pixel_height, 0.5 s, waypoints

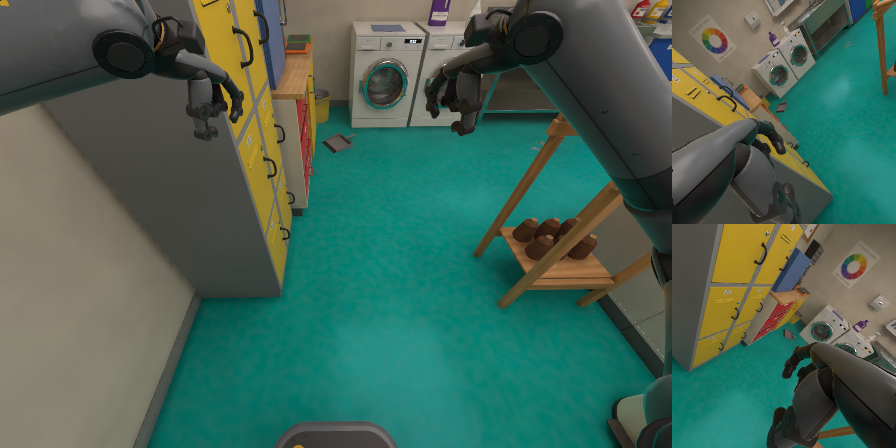R 194 205 433, 0 100 1, -19 -1 98, 25, tips 17 18 107, 27 75 109, 6 44 75, -13 40 67. L -198 210 424, 0 100 0, -18 0 -98, 24, tips 17 -18 107, 27 -75 109, 6 -44 75, -13 -40 67. Base. Head 0 47. Camera 521, 0 73 68, 100 0 0

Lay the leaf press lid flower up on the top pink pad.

R446123315500500500499t500500500i500500500m500500500r500500500 L223128310500500500501t500500500i500500500m500500500r500500500 B487500512 E501500
